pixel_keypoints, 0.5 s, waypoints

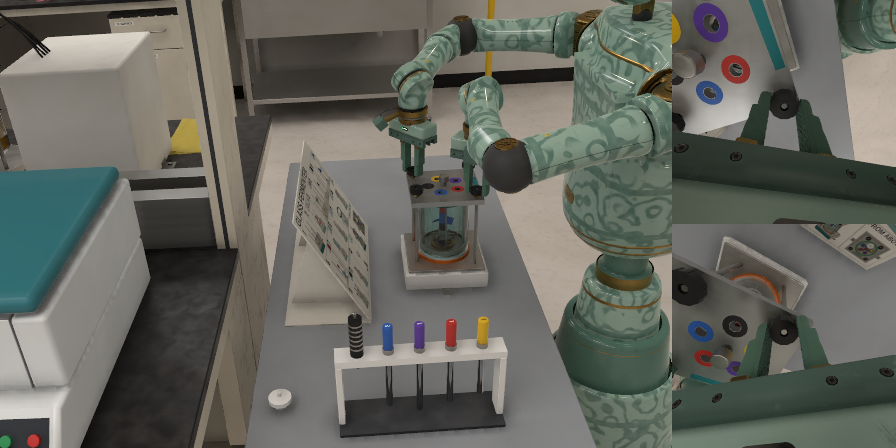R 179 -131 1678, 6 87 50, -64 -35 69, 29. L 310 -79 1573, 6 86 50, 84 23 -50, 29. Base. Camera 982, -6 -87 -50

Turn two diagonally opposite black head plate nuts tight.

R575345501573422501578411500 L642371501640453497639440504 B500500500
